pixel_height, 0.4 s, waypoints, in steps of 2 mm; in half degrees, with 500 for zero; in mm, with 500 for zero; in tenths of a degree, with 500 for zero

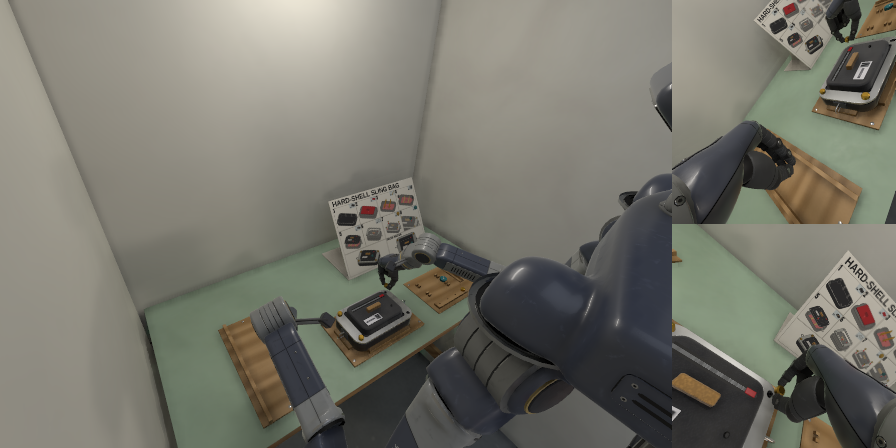R 186 733 812, 0 100 0, -56 0 83, 4, tips 15 33 124, 16 59 126, 7 44 65, -10 43 57, -22 41 52. L -96 679 532, 0 100 0, 8 0 -100, 0, tips 15 -42 124, 24 -50 125, 6 -50 125, -10 -41 60, -21 -40 54. Base. Camera 1623, 1 53 85, 100 -3 0

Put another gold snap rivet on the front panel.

R385284441500500501497t501508498i501492498m500501499r500500499l500500500 L288341472t500496499i499502499m500502499r500500500l500500500 B499500500
